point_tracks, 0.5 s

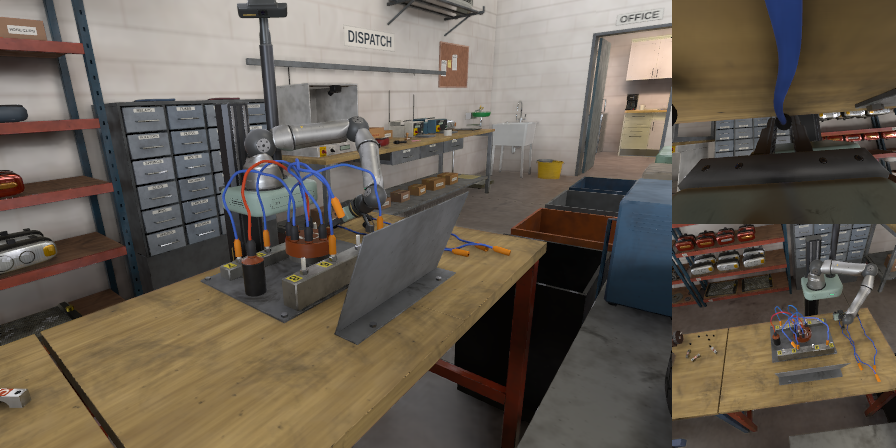R -10 0 1473, -64 42 64, -60 25 -76, 21. Base. Camera 444, -5 -96 -29
0: (353.8, 209.0, 1.396)
1: (335.6, 221.8, 1.489)
2: (329.1, 224.5, 1.458)
base: (0.000, 0.000, 0.000)

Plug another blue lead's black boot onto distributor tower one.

0: (344.8, 185.3, 1.325)
1: (330.2, 208.4, 1.405)
2: (326.4, 209.3, 1.390)
base: (0.000, 0.000, -0.001)
